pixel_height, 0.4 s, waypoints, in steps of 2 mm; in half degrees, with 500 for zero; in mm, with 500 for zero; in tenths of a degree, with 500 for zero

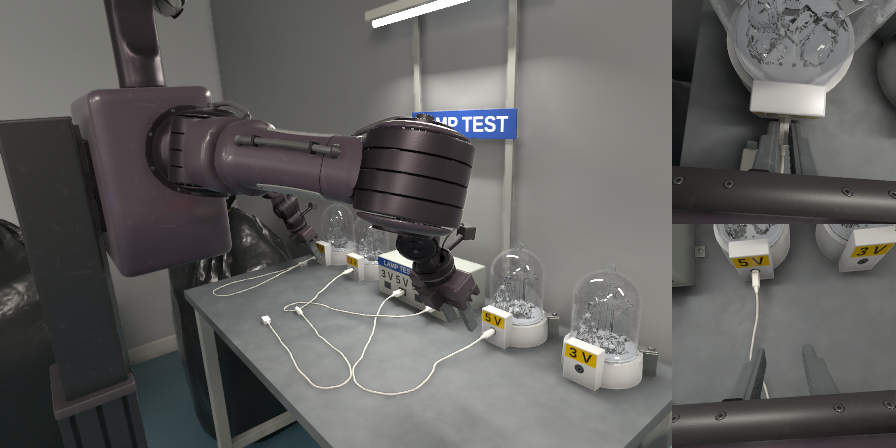R 201 397 736, 39 88 27, 57 -1 -82, 37. L -105 486 1420, 37 89 26, 56 0 -83, 11. Base. Camera 1329, -2 26 96, 100 7 0

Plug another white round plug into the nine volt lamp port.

R460318466500500500500 L313253422499500500527 B499500501
